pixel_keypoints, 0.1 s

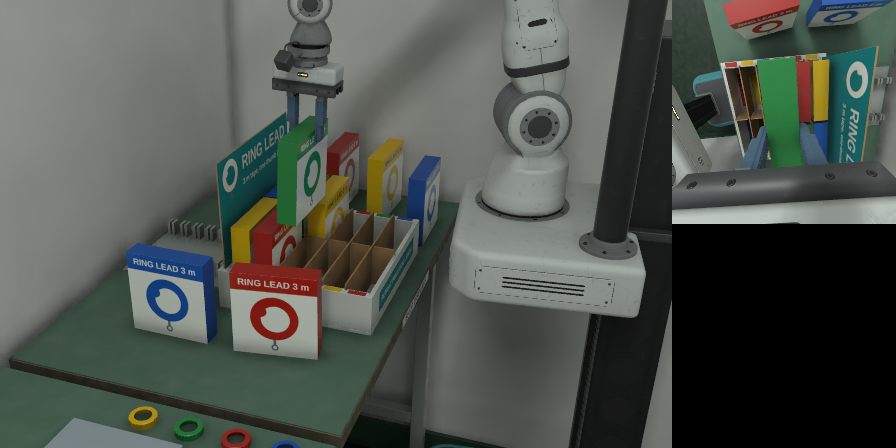R -51 -159 1403, -4 90 44, -94 -18 28, 35. Base. Camera 772, 1 -90 -43

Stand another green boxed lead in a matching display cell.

R472299514483402514456395513 B500500500
